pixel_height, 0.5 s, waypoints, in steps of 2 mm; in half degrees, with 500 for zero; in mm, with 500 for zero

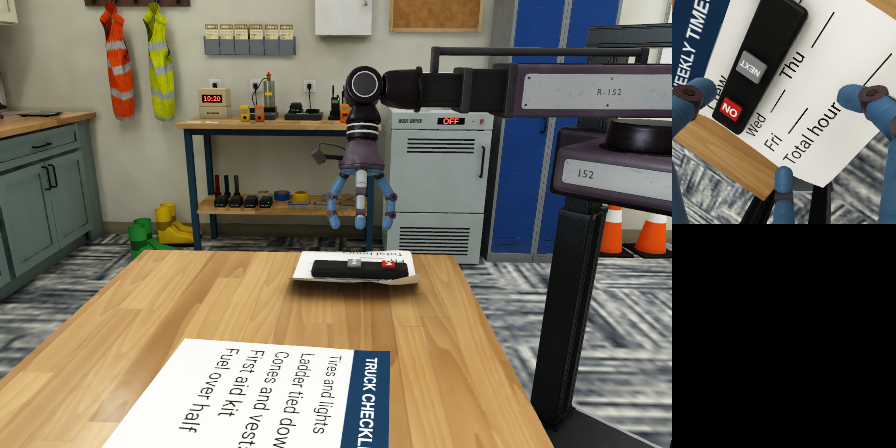R 47 282 876, -2 95 -31, 6 31 95, 100, tips 0 -65 147, 47 27 147, -48 28 147. Camera 1260, 0 31 95, 100 -1 0

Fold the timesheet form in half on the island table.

R362236483534500499478t500510500i493496499m509495499
